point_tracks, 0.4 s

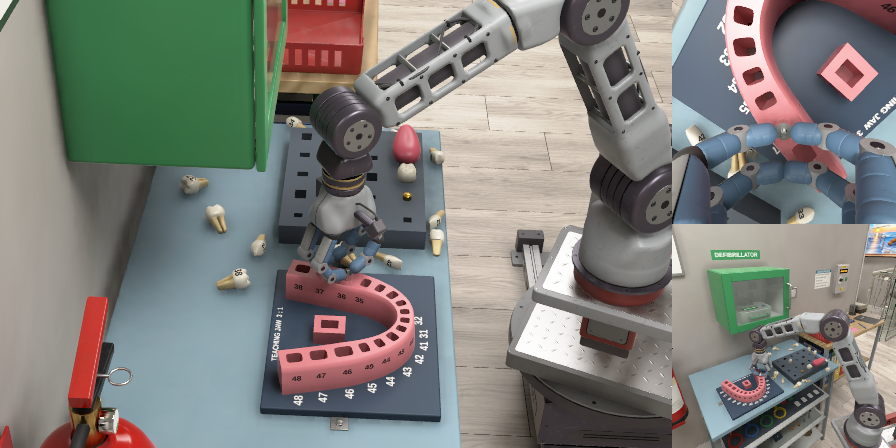R 5 66 1637, -3 80 60, -79 35 -51, 10, tips 19 -13 131, 18 13 131, -18 6 129, -18 -7 129. Base. Camera 1100, 3 -80 -60
0: (341.3, 201.6, 1.565)
1: (346.7, 264.5, 1.644)
2: (330.4, 272.1, 1.629)
3: (0.019, -0.013, 0.131)
4: (0.018, 0.013, 0.131)
5: (-0.018, 0.006, 0.129)
6: (-0.018, -0.007, 0.129)
base: (0.000, 0.000, 0.000)

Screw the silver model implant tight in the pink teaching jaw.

0: (348.7, 201.5, 1.569)
1: (352.4, 267.8, 1.642)
2: (338.8, 268.2, 1.640)
3: (0.019, -0.010, 0.130)
4: (0.018, 0.005, 0.128)
5: (-0.018, 0.005, 0.128)
6: (-0.018, -0.006, 0.128)
